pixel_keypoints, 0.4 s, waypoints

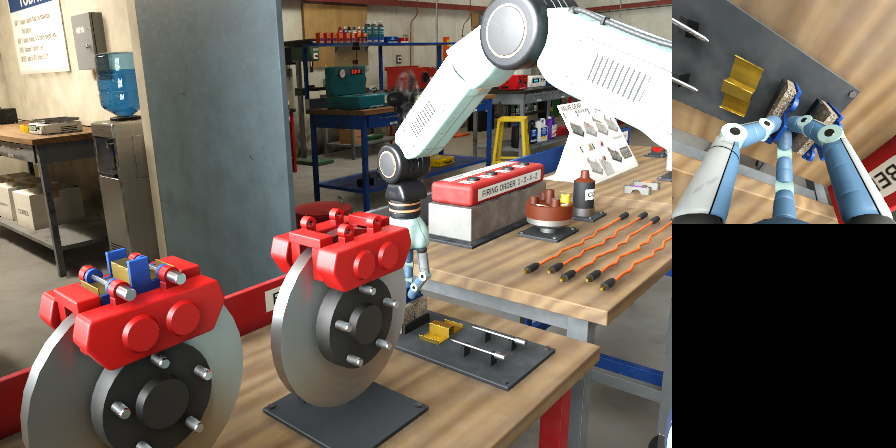R 138 129 1131, 5 97 25, -71 -14 69, 7, tips 0 -12 147, 9 6 147, -9 6 147. Base. Camera 1226, -5 -96 -26

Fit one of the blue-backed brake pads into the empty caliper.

R568508500576600498563594502t500521487i478486483m522486483 B500500500
